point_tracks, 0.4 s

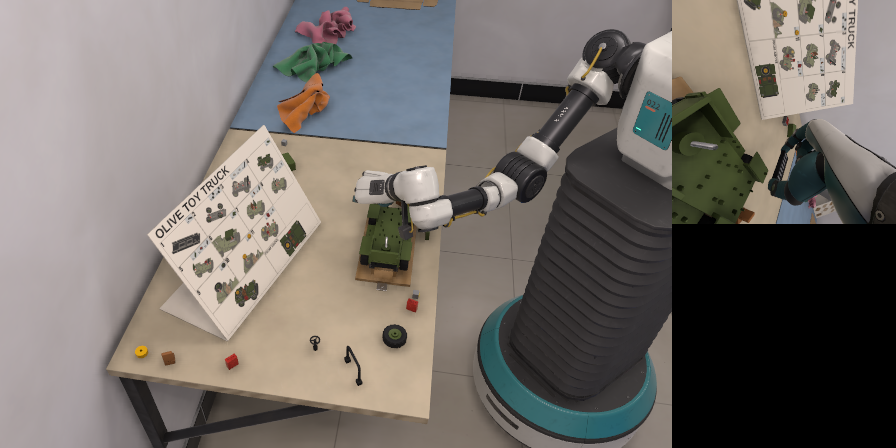R 90 -56 1444, 11 11 99, -99 -10 12, 26, tips 15 18 124, 15 73 125, 6 45 63, -10 42 56, -22 42 51. Base. Camera 1877, -1 -72 -70
0: (369.7, 191.7, 1.326)
1: (381.6, 200.9, 1.442)
2: (362.5, 199.1, 1.447)
3: (0.015, 0.018, 0.124)
4: (0.015, 0.073, 0.125)
5: (0.006, 0.045, 0.063)
6: (-0.010, 0.042, 0.056)
7: (-0.022, 0.042, 0.051)
base: (0.000, 0.000, 0.000)

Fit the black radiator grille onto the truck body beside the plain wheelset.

0: (374.4, 178.8, 1.338)
1: (381.6, 199.0, 1.449)
2: (368.9, 197.8, 1.453)
3: (0.016, 0.032, 0.122)
4: (0.017, 0.059, 0.122)
7: (-0.021, 0.041, 0.051)
